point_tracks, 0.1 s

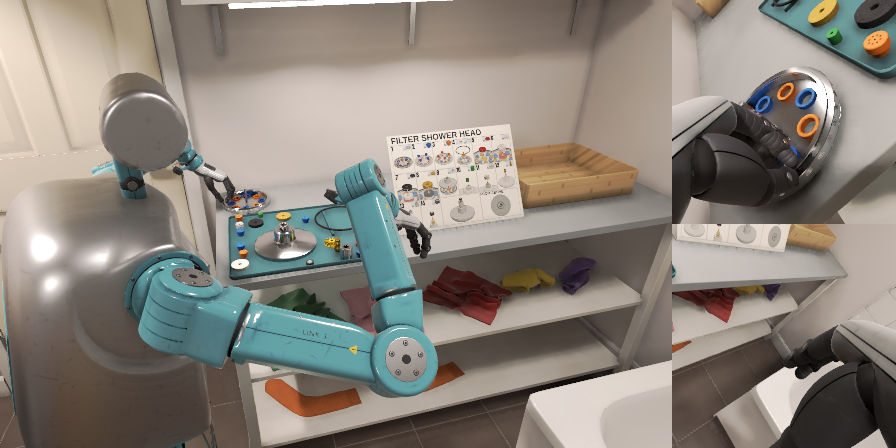R 123 71 873, 3 88 47, 81 -29 50, 96, tips 15 -12 123, 21 106 124, 4 106 125. L -408 -85 1547, 3 88 47, -98 12 -16, 2, tips 17 -56 121, 23 -73 125, 7 -73 124. Base. Camera 1465, -3 -88 -47
0: (399.6, 204.2, 0.817)
1: (374.5, 269.2, 0.844)
2: (418.2, 249.5, 0.902)
3: (0.015, -0.012, 0.123)
4: (0.021, 0.106, 0.124)
5: (0.004, 0.106, 0.125)
10: (212.7, 166.2, 1.490)
11: (215.0, 198.9, 1.545)
12: (221.4, 198.2, 1.548)
13: (0.017, -0.056, 0.121)
14: (0.023, -0.073, 0.125)
15: (0.007, -0.073, 0.124)
base: (0.000, 0.000, 0.000)

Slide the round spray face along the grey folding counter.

0: (399.6, 204.2, 0.817)
1: (374.5, 269.2, 0.844)
2: (418.2, 249.5, 0.903)
10: (213.5, 166.5, 1.488)
11: (216.1, 199.2, 1.543)
12: (221.9, 198.6, 1.546)
13: (0.017, -0.058, 0.119)
14: (0.023, -0.071, 0.124)
